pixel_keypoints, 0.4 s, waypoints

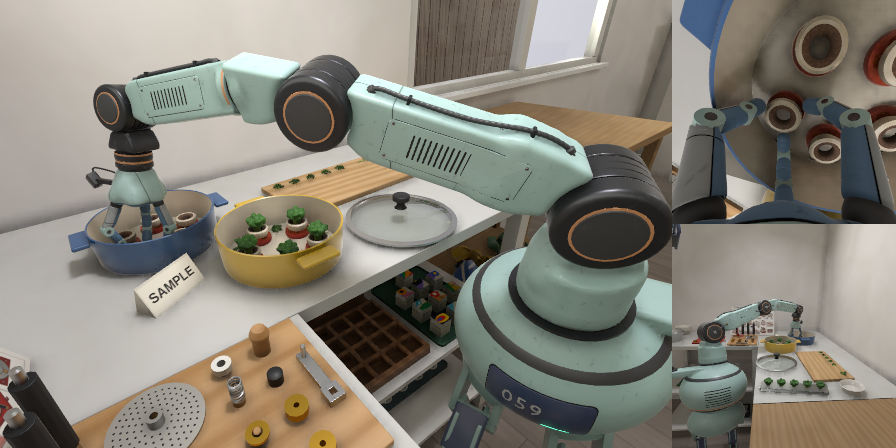R -368 38 699, -9 92 38, 66 -23 72, 49, tips 0 -32 146, 28 17 147, -29 16 147. Base. Camera 395, -4 -87 -48

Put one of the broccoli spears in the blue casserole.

R318390479305491477344478486t500498500i500500500m499501500 B500500500
